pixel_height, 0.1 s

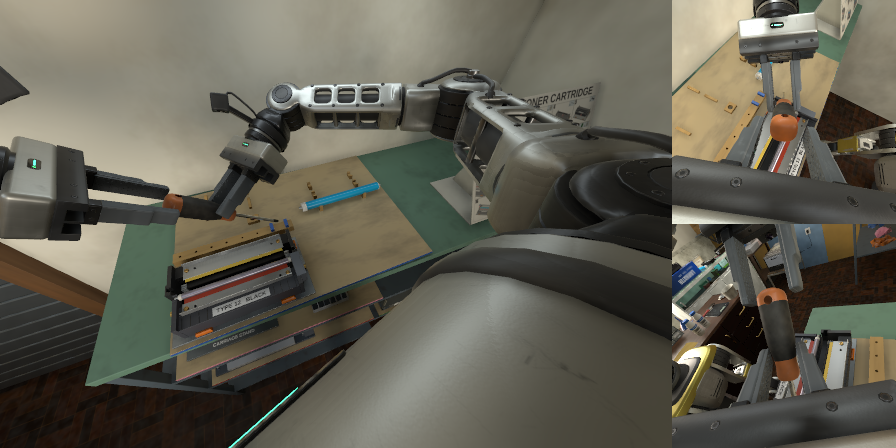R -190 269 254, -50 42 -75, -75 22 62, 29. L -238 221 214, 57 69 44, 61 0 -79, 48. Base. Head -38 51. Camera 498, 0 78 63, 100 0 0

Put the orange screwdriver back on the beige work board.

R219205229500500500471 L134199296500500500500
